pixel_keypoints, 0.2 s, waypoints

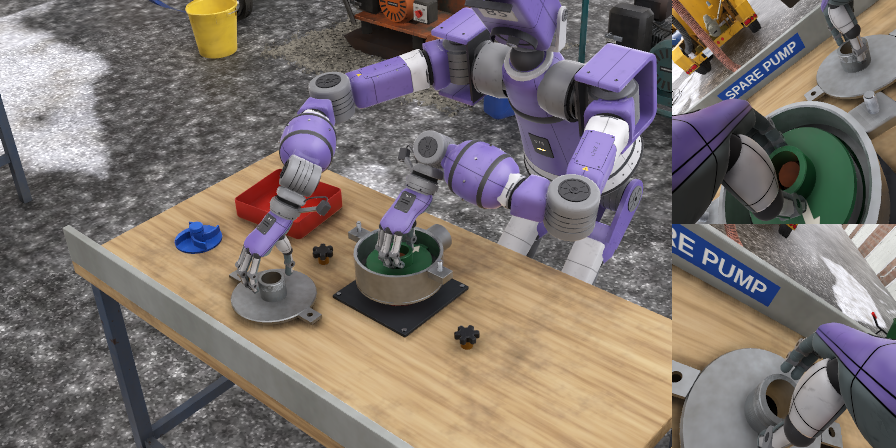R -133 110 1926, 8 83 55, -82 37 -44, 68, tips 15 5 125, 21 89 126, 4 88 126, -13 88 122. L 127 59 1885, 9 83 55, 70 -45 56, 48, tips 15 -15 124, 21 -79 125, 4 -78 126, -13 -71 121. Base. Camera 1200, -8 -83 -55

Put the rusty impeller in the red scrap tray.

R430488494451552493418573492t500500500i500499500m500499500r500499500 L557445490569513488551531493t503467491i499520496m501513497r500500500 B500500500
